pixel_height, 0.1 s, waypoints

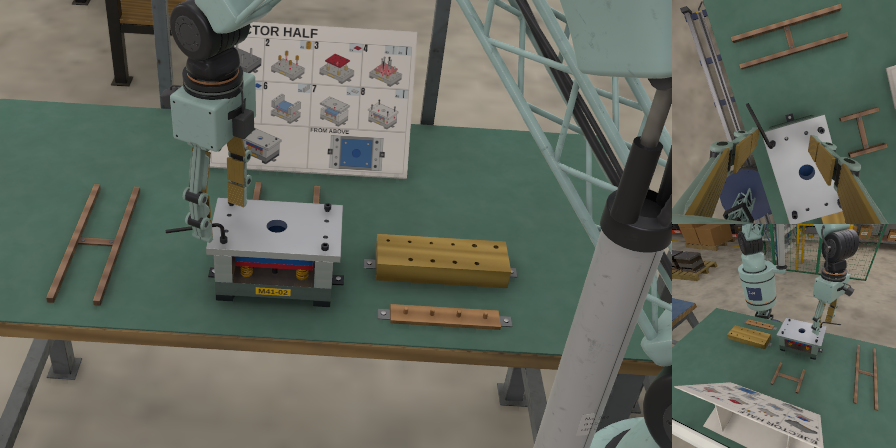R -147 904 1149, 1 100 0, 44 -1 90, 96. Base. Camera 1069, 3 63 78, 100 -5 0

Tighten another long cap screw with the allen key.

R217201164500502501500 B500500500
